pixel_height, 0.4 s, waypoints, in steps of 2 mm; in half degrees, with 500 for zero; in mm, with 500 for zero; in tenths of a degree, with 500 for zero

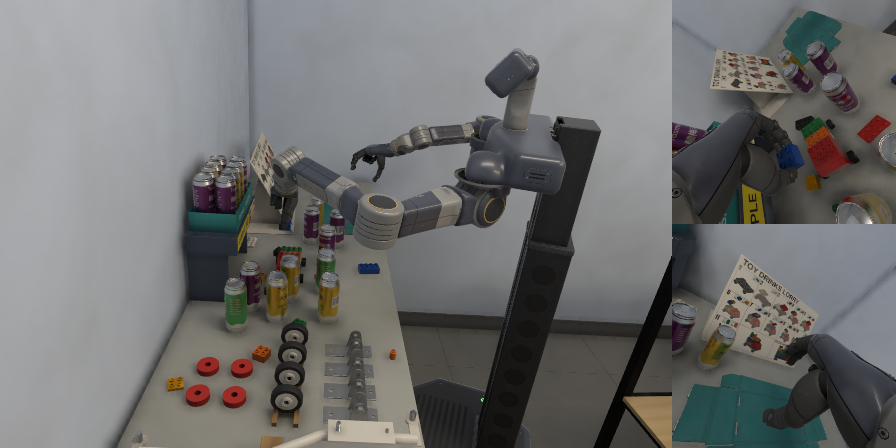R 137 533 1623, -34 93 13, -88 -37 32, 73, tips 15 2 124, 24 91 125, 7 91 126, -10 41 66, -22 39 59. L -107 553 1200, -14 99 0, 1 0 -100, 25, tips 14 -26 124, 23 -67 125, 7 -67 126, -10 -43 56, -22 -42 51. Base. Camera 1568, 3 42 91, 100 -6 0

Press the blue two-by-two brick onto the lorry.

R364171518500500500501t500500500i500500500m500501500r500500500l500500499 L285221508500500500485t504464485i498517495m498520492r500500500l500500500 B553449540
